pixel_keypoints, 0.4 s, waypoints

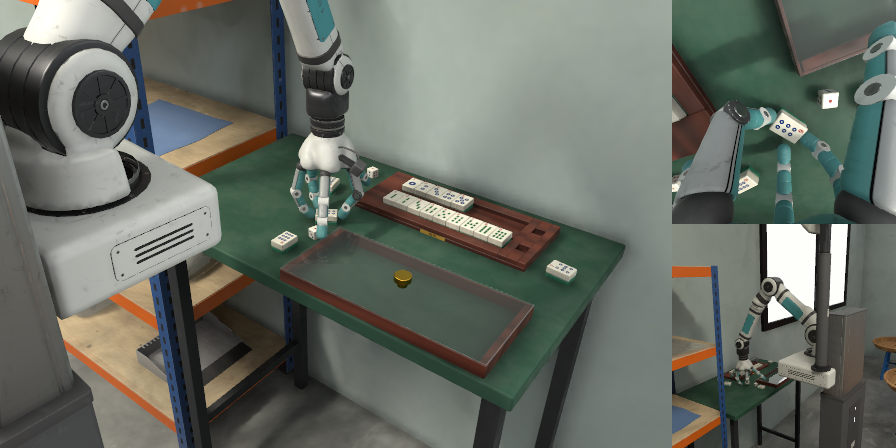R -16 -28 1179, -1 88 48, -93 -18 32, 41, tips 0 -29 146, 113 -36 129, 17 24 147, -17 23 147, -113 -36 129. Base. Camera 612, 1 -85 -52

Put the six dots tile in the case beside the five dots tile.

R491379497505474497477466496t500502499i496501504m498498499r501498499l505501504
